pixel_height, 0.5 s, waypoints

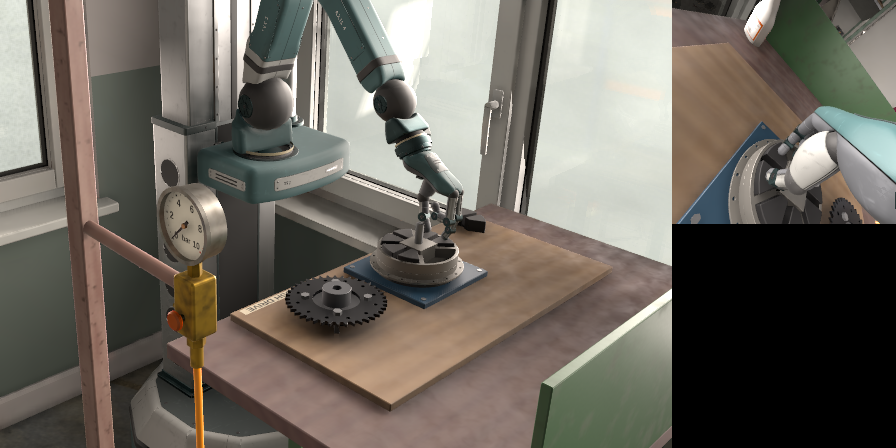R 205 618 1414, -4 100 -5, 72 0 -69, 13, tips 14 27 124, 15 66 125, 6 44 74. Base. Camera 705, 2 40 92, 100 -4 0

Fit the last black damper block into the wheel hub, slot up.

R448213087492469506520t501488501i500513501m500500500 B500500500
